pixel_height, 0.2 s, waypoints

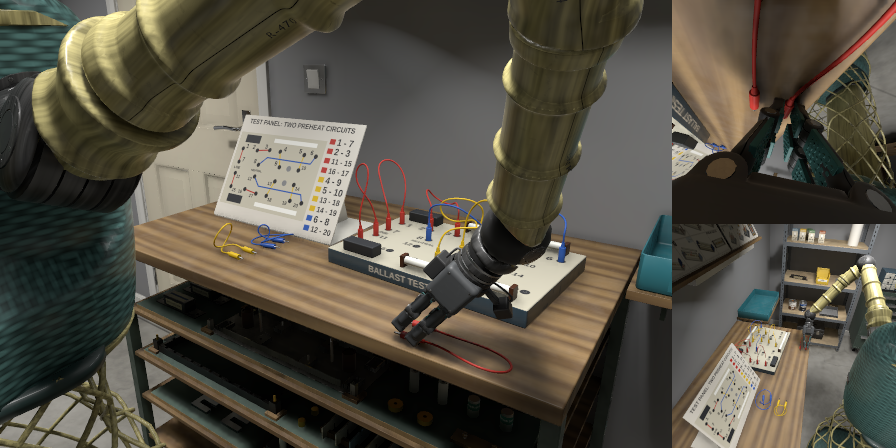R 113 411 704, -51 79 35, -56 1 -83, 11. Base. Camera 441, -1 33 95, 100 2 0

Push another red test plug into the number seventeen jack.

R412295075495509494489 B500500500
